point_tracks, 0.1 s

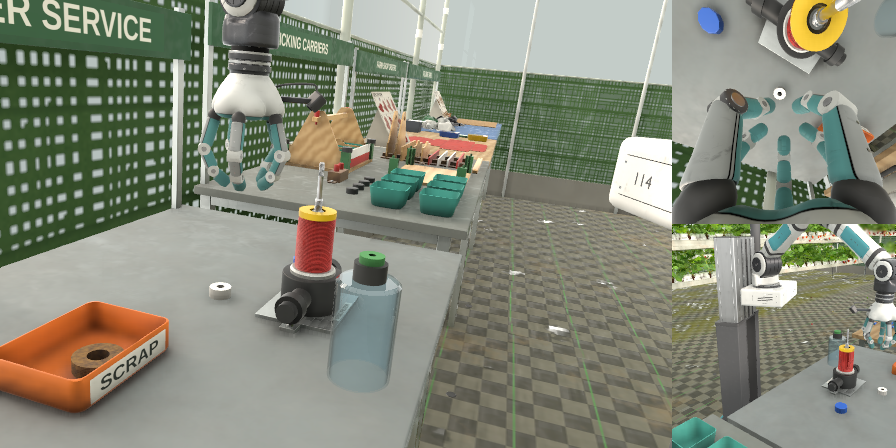R -134 -68 799, -8 96 26, -67 14 -73, 43, tips 0 -30 146, 28 -9 145, 17 23 145, -17 24 145, -28 -9 145. Base. Camera 353, 9 -96 -27
0: (247.7, 93.8, 0.767)
1: (260.8, 175.6, 0.821)
2: (227.1, 178.9, 0.776)
3: (0.000, -0.030, 0.146)
4: (0.028, -0.009, 0.145)
5: (0.017, 0.023, 0.145)
6: (-0.017, 0.024, 0.145)
7: (-0.028, -0.009, 0.145)
base: (0.000, 0.000, 0.000)

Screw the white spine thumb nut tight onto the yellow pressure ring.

0: (233.7, 126.7, 0.781)
1: (242.9, 203.3, 0.843)
2: (217.0, 211.5, 0.783)
3: (0.000, -0.032, 0.146)
4: (0.030, -0.010, 0.147)
5: (0.019, 0.026, 0.147)
6: (-0.019, 0.026, 0.147)
7: (-0.031, -0.010, 0.147)
